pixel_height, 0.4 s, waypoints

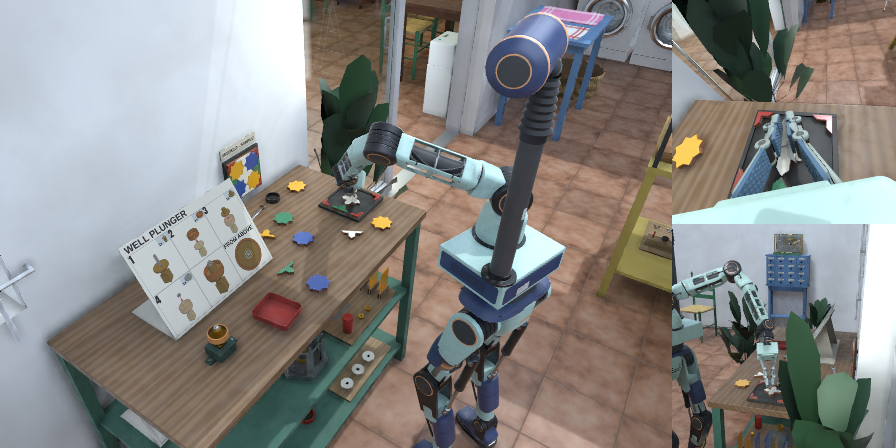R 73 1074 1659, 18 63 76, 97 1 -23, 9. Base. Camera 1153, 0 61 80, 100 0 0

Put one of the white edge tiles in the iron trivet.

R363188072499532499491
